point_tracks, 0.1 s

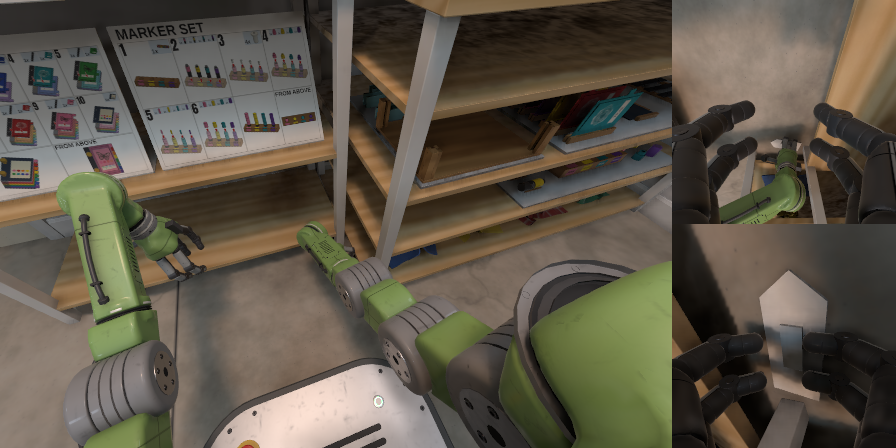R 26 150 999, 38 44 81, -91 31 26, 29, tips 19 -23 131, 18 22 131, -18 23 131, -18 -23 131. L -348 87 651, 21 53 82, -37 -73 57, 50, tips 18 33 147, 18 -33 146, -18 -33 146, -18 33 147. Base. Head -19 50. Camera 876, 0 -64 -77
0: (329.1, 251.5, 0.902)
1: (348.0, 261.1, 0.993)
2: (335.9, 264.6, 1.006)
3: (0.019, -0.023, 0.131)
4: (0.018, 0.022, 0.131)
5: (-0.018, 0.023, 0.131)
6: (-0.018, -0.023, 0.131)
10: (154.8, 234.2, 0.552)
11: (191.7, 247.4, 0.671)
12: (193.4, 270.5, 0.631)
13: (0.018, 0.033, 0.147)
14: (0.018, -0.033, 0.146)
15: (-0.018, -0.033, 0.146)
16: (-0.018, 0.033, 0.147)
base: (0.000, 0.000, 0.000)
head: (-0.329, 0.869)

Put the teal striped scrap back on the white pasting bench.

0: (326.3, 254.2, 0.897)
1: (346.0, 263.4, 0.987)
2: (333.1, 267.2, 1.001)
4: (0.018, 0.026, 0.132)
5: (-0.018, 0.022, 0.131)
10: (154.8, 234.2, 0.552)
11: (191.6, 247.3, 0.671)
12: (193.4, 270.6, 0.631)
head: (-0.328, 0.869)
